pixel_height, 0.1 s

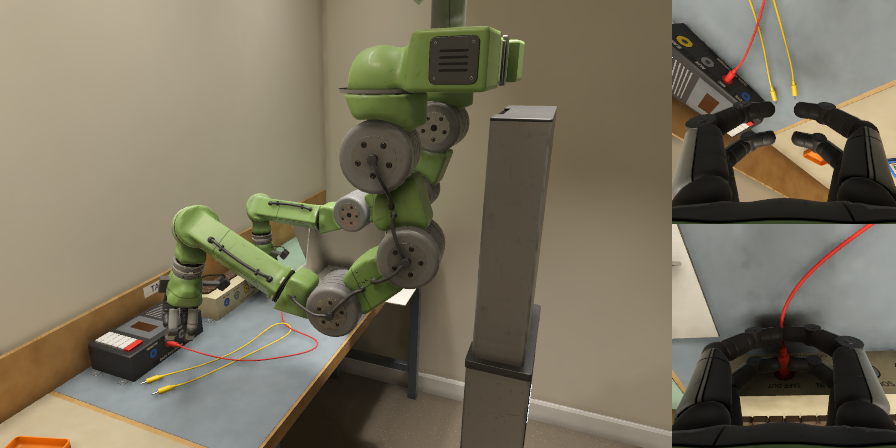R -232 633 1348, -1 100 1, -42 1 -91, 0, tips 18 -6 130, 18 5 130, -18 10 128, -18 -11 128. L -347 519 893, -30 95 9, 37 21 -91, 18, tips 19 17 130, 18 -17 130, -18 -17 131, -18 17 130. Base. Camera 660, -1 31 95, 100 2 0

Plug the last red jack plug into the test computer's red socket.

R264286027500500500500t500518485i500472476m500473480r500527480 L174331140500500500499t500501500i500500500m500500500r500500500 B500500500
